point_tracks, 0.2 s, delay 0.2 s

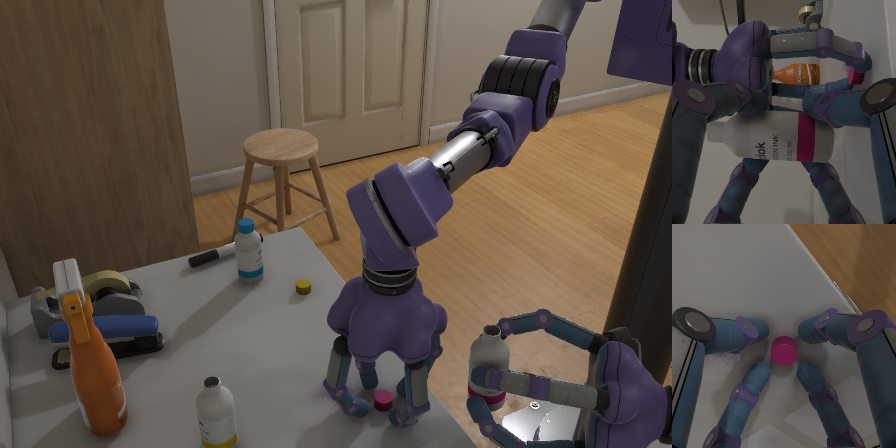R 60 215 796, 1 85 53, 47 46 -75, 44, tips 0 -32 179, 31 0 179, 0 31 179, -31 0 179. L 168 167 707, -96 -17 24, 20 21 96, 50, tips 0 35 177, 34 3 176, -4 -34 177, -35 -2 177. Camera 623, -1 -85 -53
0: (386.1, 320.8, 0.732)
1: (369.5, 377.5, 0.820)
2: (396.4, 411.2, 0.772)
3: (0.000, -0.032, 0.179)
4: (0.031, 0.000, 0.179)
5: (0.000, 0.031, 0.179)
6: (-0.031, 0.000, 0.179)
10: (599.0, 398.5, 0.678)
11: (484.8, 372.5, 0.741)
12: (486.4, 373.4, 0.674)
13: (0.000, 0.035, 0.177)
14: (0.034, 0.003, 0.176)
15: (-0.004, -0.034, 0.177)
16: (-0.035, -0.002, 0.177)

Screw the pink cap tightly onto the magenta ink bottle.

0: (386.1, 321.3, 0.733)
1: (375.3, 384.9, 0.810)
2: (390.3, 403.8, 0.783)
3: (0.000, -0.016, 0.175)
4: (0.011, 0.000, 0.172)
5: (0.000, 0.012, 0.172)
6: (-0.011, 0.000, 0.173)
10: (598.9, 398.4, 0.678)
11: (484.9, 372.6, 0.733)
12: (486.2, 373.2, 0.681)
13: (-0.002, 0.016, 0.167)
14: (0.009, -0.016, 0.162)
15: (0.016, -0.008, 0.163)
16: (-0.009, 0.016, 0.164)
